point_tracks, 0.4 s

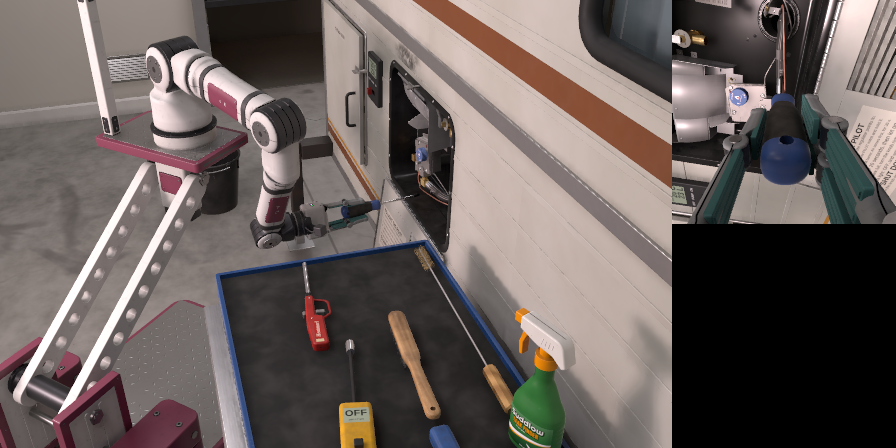R 57 -37 1902, 94 -23 25, 12 91 39, 31. Camera 1717, -3 -86 -52
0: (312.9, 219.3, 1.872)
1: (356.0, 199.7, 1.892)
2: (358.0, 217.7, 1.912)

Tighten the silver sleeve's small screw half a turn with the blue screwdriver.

0: (317.0, 218.1, 1.872)
1: (360.6, 203.9, 1.899)
2: (361.4, 211.1, 1.906)
